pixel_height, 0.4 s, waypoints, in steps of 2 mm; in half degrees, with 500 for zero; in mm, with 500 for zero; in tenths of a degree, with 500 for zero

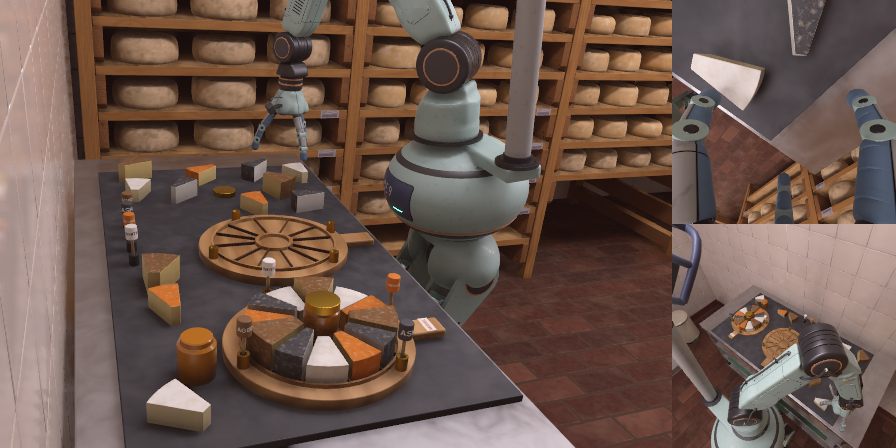R -87 490 1639, 0 100 -1, -54 1 84, 142, tips 0 -82 147, 71 41 147, -71 41 147. Base. Camera 1359, 3 39 92, 100 -8 0

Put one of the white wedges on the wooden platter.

R291150438501499499500
